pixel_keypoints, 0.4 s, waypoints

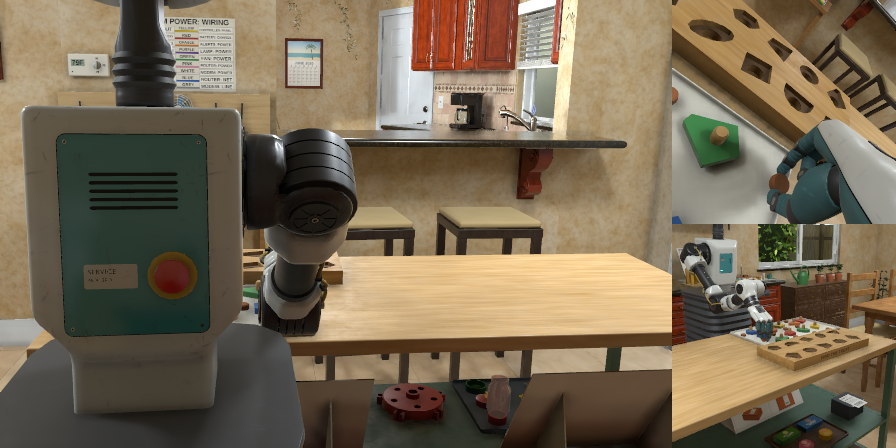R -83 128 1436, -2 98 21, -11 -21 97, 9, tips 15 30 124, 15 62 126, 6 44 69, -10 40 61, -21 40 55. Base. Camera 461, 2 -98 -21

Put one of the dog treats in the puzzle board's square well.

R462467491462550494461547488t501506499i501494498m500500496r500500498l500500498
